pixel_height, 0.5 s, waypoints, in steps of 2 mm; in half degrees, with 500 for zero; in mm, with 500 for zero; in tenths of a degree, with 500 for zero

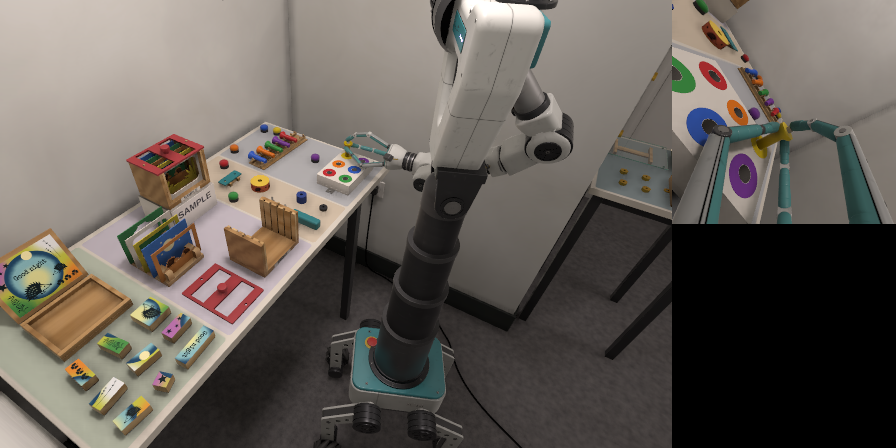R 72 712 1173, -88 4 47, 39 -51 77, 18, tips 0 -13 198, 14 9 199, -13 9 199. Base. Camera 1595, 3 68 74, 100 -4 0

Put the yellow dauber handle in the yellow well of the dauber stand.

R347147436499500500486t500516495i472486487m527488488 B500500500
